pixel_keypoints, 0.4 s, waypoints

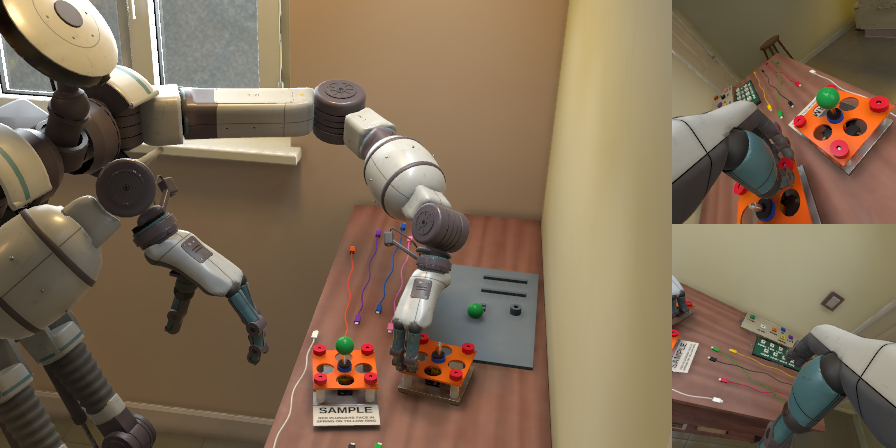R -177 162 1322, -1 89 45, 92 19 -35, 119, tips 21 -14 152, 30 130 154, 6 130 155. L 138 252 1699, -2 90 44, 29 -42 86, 12, tips 21 -43 153, 34 -76 154, 8 -74 154. Base. Camera 1059, 1 -89 -45

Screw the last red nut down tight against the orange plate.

R375556500 L574614499573687501570704498t500501500i500499500m500499500
